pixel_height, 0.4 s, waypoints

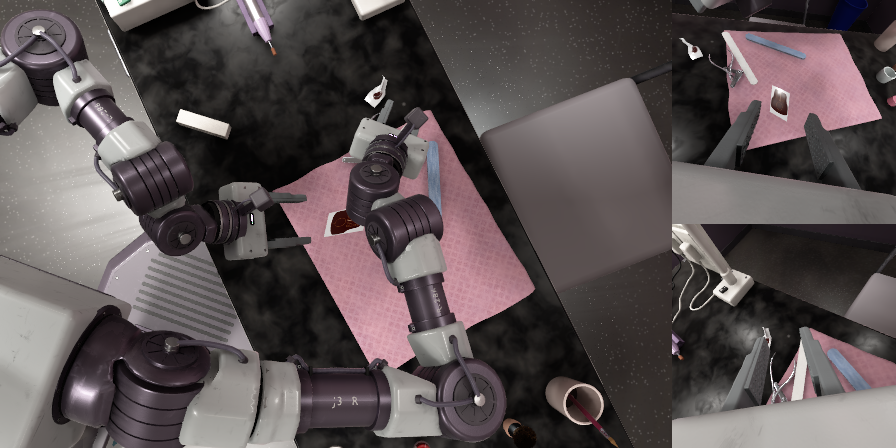R 116 940 277, 28 64 72, 93 0 -36, 40. L -51 928 92, 76 64 9, 11 0 -99, 58. Camera 1049, 0 100 9, 100 0 0

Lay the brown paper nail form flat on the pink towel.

done
